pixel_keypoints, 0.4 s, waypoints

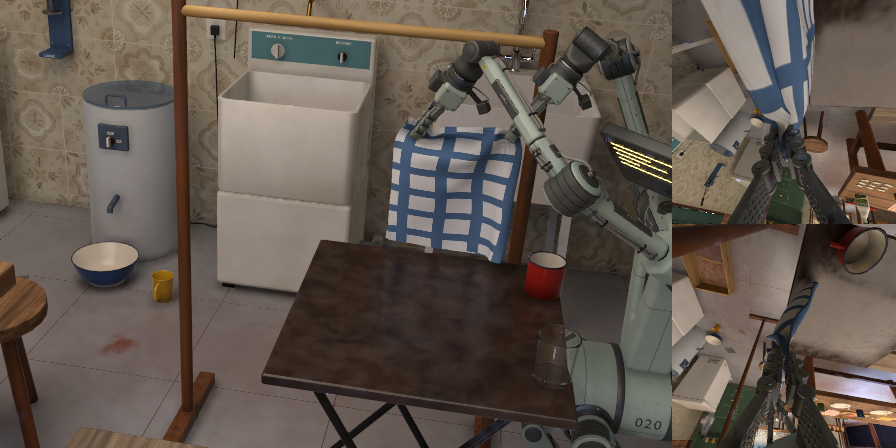R 390 -199 1846, -57 71 41, -16 39 -91, 4. L 184 -210 1873, -45 57 69, -17 70 -69, 5. Camera 1664, 6 -91 -42

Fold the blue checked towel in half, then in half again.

R710315527673371529673377526 L610322524580375526581361527
